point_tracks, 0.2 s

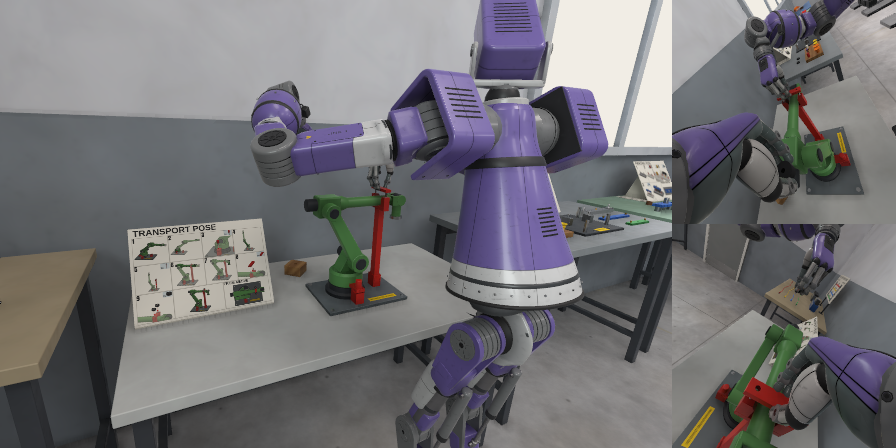R 154 -135 1230, -6 98 21, -91 3 -40, 17, tips 15 23 124, 23 55 126, 7 55 125, -10 43 56. L -73 -163 1040, -6 96 26, -63 17 -76, 20, tips 15 -28 124, 24 -61 125, 6 -64 125, -10 -43 56. Base. Camera 614, 4 -96 -29
0: (381.4, 150.6, 1.205)
1: (382.9, 185.1, 1.238)
2: (373.9, 185.0, 1.223)
3: (0.015, 0.023, 0.124)
4: (0.023, 0.055, 0.126)
5: (0.007, 0.055, 0.125)
6: (-0.010, 0.043, 0.056)
10: (312.4, 127.0, 1.009)
11: (306.1, 168.8, 1.025)
12: (315.3, 168.2, 1.055)
13: (0.015, -0.028, 0.124)
14: (0.024, -0.061, 0.125)
15: (0.006, -0.064, 0.125)
16: (-0.010, -0.043, 0.056)
base: (0.000, 0.000, 0.000)

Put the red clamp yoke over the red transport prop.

0: (381.0, 151.0, 1.212)
1: (381.2, 185.6, 1.236)
2: (375.8, 185.4, 1.227)
3: (0.016, 0.042, 0.119)
4: (0.021, 0.045, 0.122)
5: (0.006, 0.046, 0.121)
6: (-0.010, 0.042, 0.056)
10: (312.4, 127.0, 1.009)
11: (307.9, 168.7, 1.031)
12: (313.5, 168.3, 1.049)
13: (0.015, -0.040, 0.121)
14: (0.023, -0.057, 0.124)
15: (0.006, -0.057, 0.122)
